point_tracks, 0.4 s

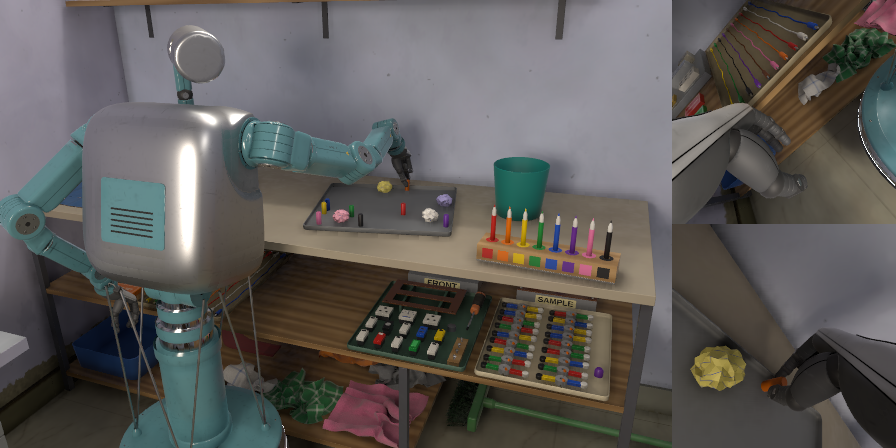R 232 -139 2060, 27 92 27, 39 -36 85, 2, tips 15 34 124, 16 59 125, 6 44 63. L -637 308 1893, -6 99 15, -40 11 -91, 46, tips 15 -16 124, 21 -77 125, 4 -77 125. Base. Camera 1456, -4 -92 -38
0: (396.9, 145.5, 2.027)
1: (404.9, 181.6, 2.050)
2: (406.9, 179.5, 2.069)
3: (0.015, 0.034, 0.124)
4: (0.016, 0.059, 0.125)
5: (0.006, 0.044, 0.063)
10: (123.9, 286.5, 1.875)
11: (115.6, 328.1, 1.863)
12: (131.1, 322.3, 1.923)
13: (0.015, -0.016, 0.124)
14: (0.021, -0.077, 0.125)
15: (0.004, -0.077, 0.125)
base: (0.000, 0.000, 0.000)

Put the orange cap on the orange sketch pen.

0: (400.8, 135.3, 1.987)
1: (408.9, 172.1, 2.010)
2: (410.8, 170.3, 2.027)
3: (0.016, 0.043, 0.122)
4: (0.018, 0.049, 0.122)
10: (123.8, 286.4, 1.875)
11: (115.5, 328.1, 1.863)
12: (131.0, 322.3, 1.923)
14: (0.021, -0.078, 0.125)
